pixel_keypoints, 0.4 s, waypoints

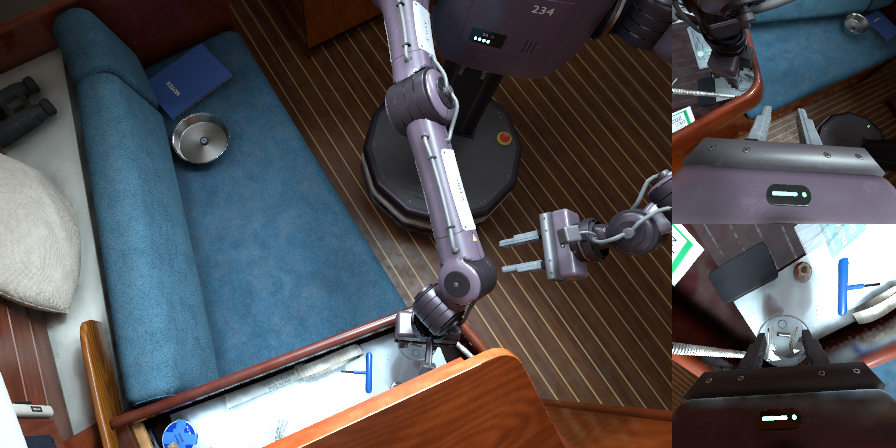R 163 236 994, -1 47 88, -100 -7 2, 51. L 308 57 891, -67 22 71, 0 -96 30, 36. Camera 1760, -1 -30 -96

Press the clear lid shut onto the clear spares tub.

R592650498598678499563674498 L738530501668527501672573501
